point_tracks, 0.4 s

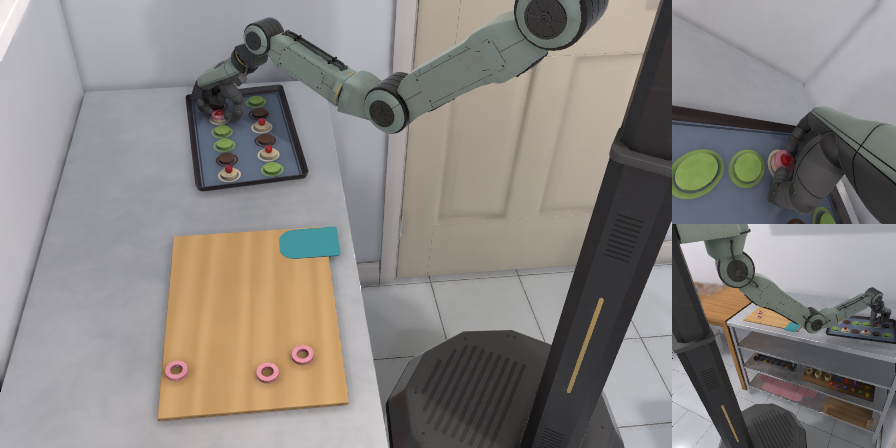R -280 -258 1769, -2 74 67, -92 -28 28, 16, tips 22 31 128, 23 80 130, 8 52 85, -13 48 76. Base. Camera 1796, 0 -75 -67
0: (213.8, 71.8, 1.688)
1: (224.9, 117.3, 1.764)
2: (211.9, 113.8, 1.774)
3: (0.022, 0.031, 0.128)
4: (0.023, 0.080, 0.130)
5: (0.008, 0.052, 0.085)
6: (-0.013, 0.048, 0.076)
base: (0.000, 0.000, 0.000)

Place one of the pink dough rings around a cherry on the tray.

0: (213.8, 71.8, 1.688)
1: (225.5, 117.5, 1.764)
2: (211.3, 113.7, 1.775)
3: (0.022, 0.029, 0.128)
4: (0.023, 0.082, 0.130)
6: (-0.014, 0.048, 0.076)
